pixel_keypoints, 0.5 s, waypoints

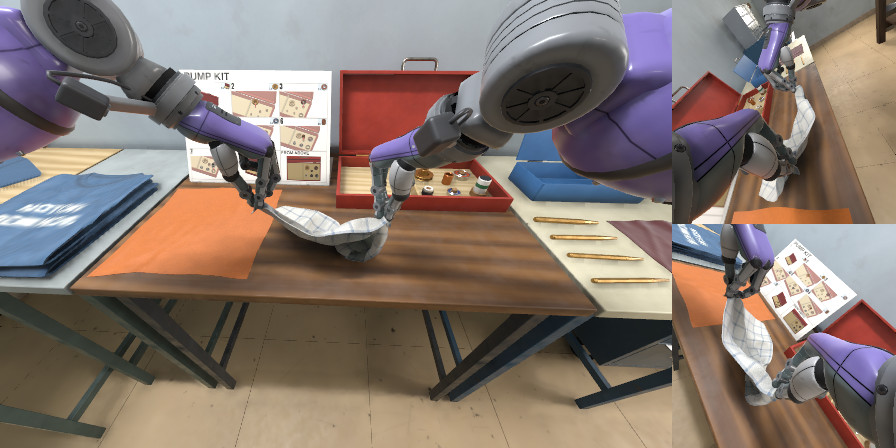R 77 -21 343, 1 75 67, -47 -59 66, 0, tips 14 41 125, 24 50 125, 7 49 125, -10 43 56. L -123 -41 352, 0 75 66, -95 20 -23, 0, tips 15 -40 125, 25 -48 125, 5 -50 125, -10 -43 55. Base. Head 3 41. Camera 1153, 0 -75 -66

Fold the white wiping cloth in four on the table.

R585288365569443400557435394t503520492i497490496m499493496r500499500 L380249289402418331421412350t503479492i496509496m500509495r500501501 B500500500
